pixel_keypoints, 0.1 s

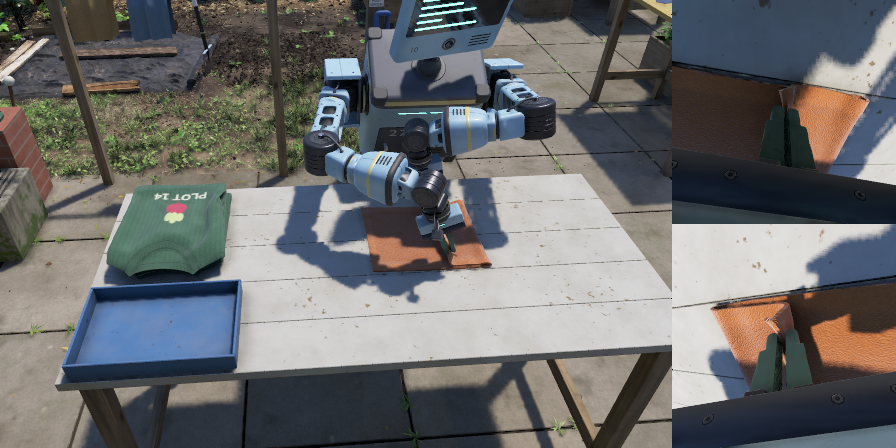R 297 63 1445, 36 71 61, -93 33 16, 6. L 261 -83 1608, 22 75 62, 97 -22 -8, 3. Base. Camera 1798, 0 -78 -63

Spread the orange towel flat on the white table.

R593492504615534501604542503 L578412504587460504583461504 B500500500
